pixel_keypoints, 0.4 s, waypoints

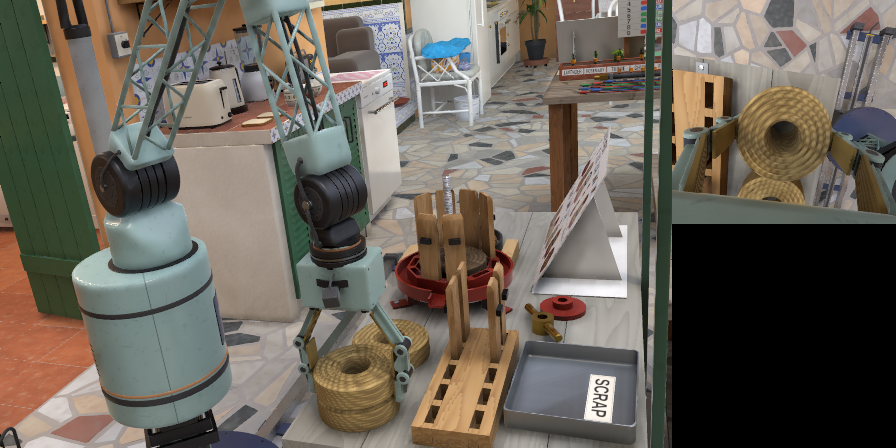R 36 273 1173, 13 94 33, -92 -1 38, 140. Base. Camera 690, -13 -94 -33

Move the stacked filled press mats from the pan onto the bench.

R511650502571752498471737505
